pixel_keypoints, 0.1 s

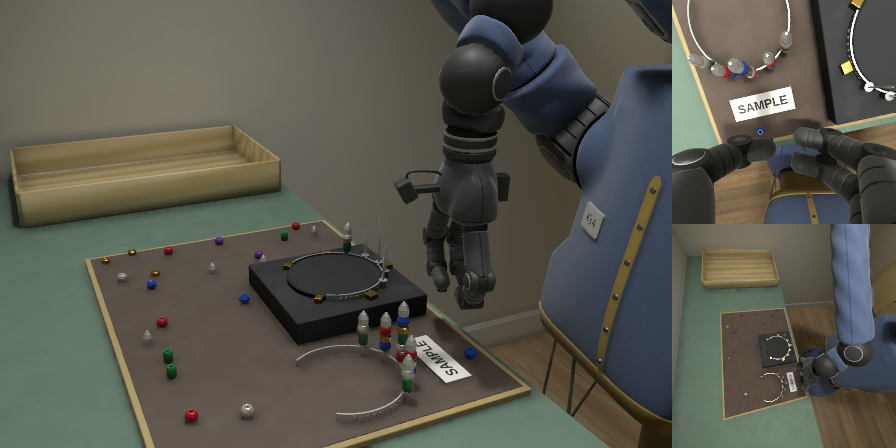R 150 86 870, 0 93 38, -15 -38 91, 17, tips 0 -20 159, 15 19 160, -15 19 160. Base. Camera 1262, 0 -93 -37

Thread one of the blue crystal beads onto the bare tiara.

R643516486641661488631641484t500501500i500500500m500500500 B500500500
